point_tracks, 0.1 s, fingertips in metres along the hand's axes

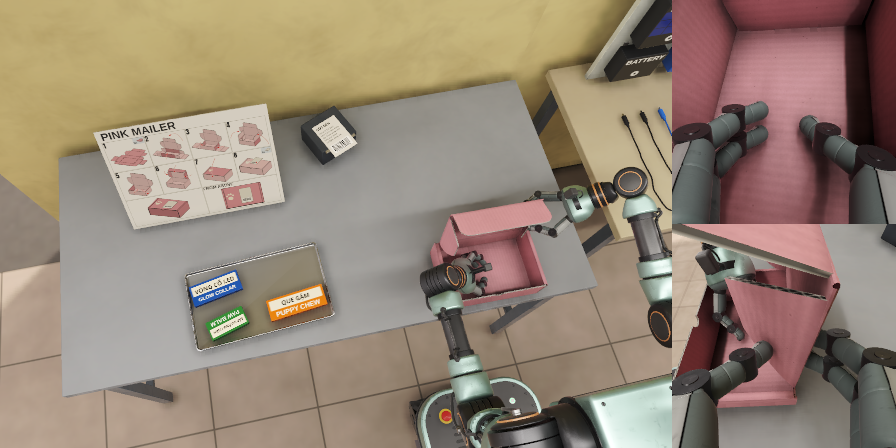R 480 -9 1333, -81 36 47, -18 -91 38, 23, tips 0 -18 142, 12 23 145, -12 22 145. L 382 127 1422, 61 -2 79, 25 95 -17, 26, tips 0 22 146, 12 -21 147, -12 -21 147. Base. Camera 2185, 1 -38 -93
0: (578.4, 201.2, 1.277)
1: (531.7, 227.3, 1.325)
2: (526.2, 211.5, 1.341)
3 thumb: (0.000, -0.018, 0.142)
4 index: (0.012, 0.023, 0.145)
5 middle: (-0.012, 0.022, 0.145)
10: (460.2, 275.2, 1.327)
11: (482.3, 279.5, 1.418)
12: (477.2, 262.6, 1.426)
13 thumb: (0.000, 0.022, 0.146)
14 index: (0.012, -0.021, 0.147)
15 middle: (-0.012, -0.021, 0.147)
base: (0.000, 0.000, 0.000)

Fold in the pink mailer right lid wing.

0: (575.0, 200.1, 1.278)
1: (528.8, 226.8, 1.324)
2: (523.2, 211.6, 1.341)
3 thumb: (0.000, -0.019, 0.144)
4 index: (0.012, 0.020, 0.145)
5 middle: (-0.012, 0.020, 0.145)
10: (459.8, 276.9, 1.334)
11: (481.6, 282.1, 1.426)
12: (475.9, 263.1, 1.435)
13 thumb: (0.000, 0.027, 0.148)
